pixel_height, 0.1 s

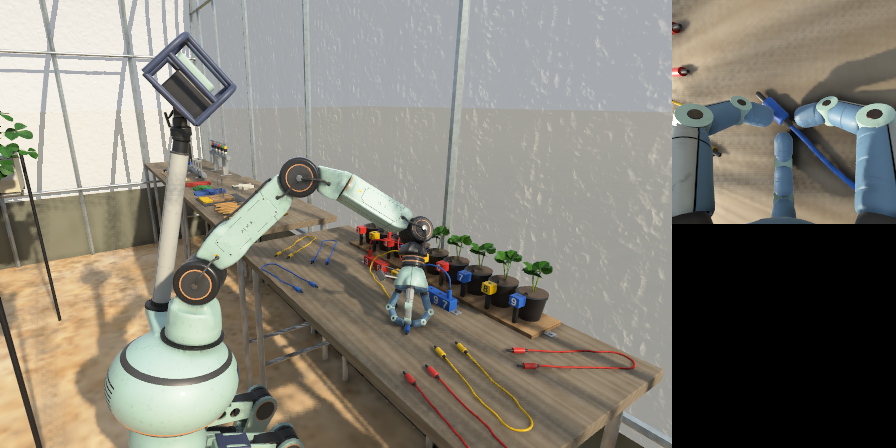R 180 553 904, -14 82 -55, 19 57 80, 22, tips 0 -19 133, 17 10 132, -17 9 132. Base. Camera 561, 0 30 96, 100 1 0

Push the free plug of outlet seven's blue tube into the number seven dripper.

R407325008500500500495t500505500i496497500m504498500 B500500500
